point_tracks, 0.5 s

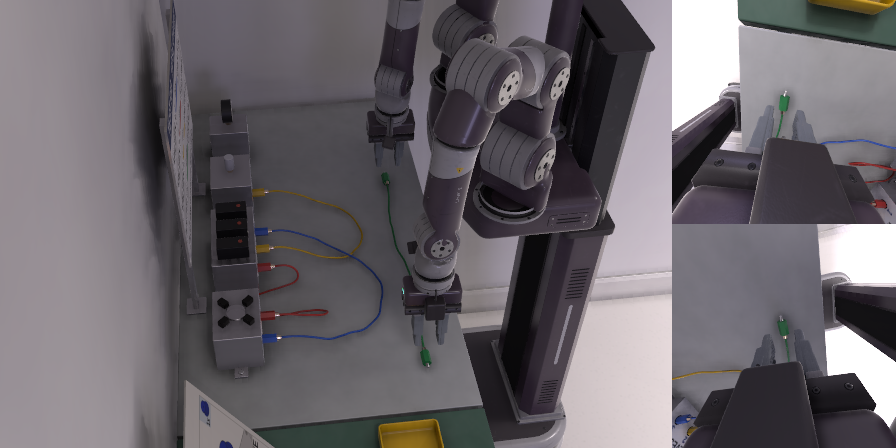R 112 -142 1870, -1 65 76, 100 -6 6, 30. L 162 195 1514, 1 79 61, -100 5 -4, 29. Base. Camera 1254, -1 -72 -69
0: (390.0, 116.5, 1.779)
1: (375.3, 158.2, 1.869)
2: (398.5, 156.9, 1.872)
10: (431.4, 282.8, 1.441)
11: (413.5, 334.9, 1.513)
12: (441.5, 333.4, 1.515)
base: (0.000, 0.000, 0.000)

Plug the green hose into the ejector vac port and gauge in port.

0: (390.6, 116.9, 1.780)
1: (376.1, 158.2, 1.871)
2: (399.2, 156.9, 1.874)
10: (431.9, 283.4, 1.441)
11: (414.6, 335.8, 1.513)
12: (442.6, 334.0, 1.515)
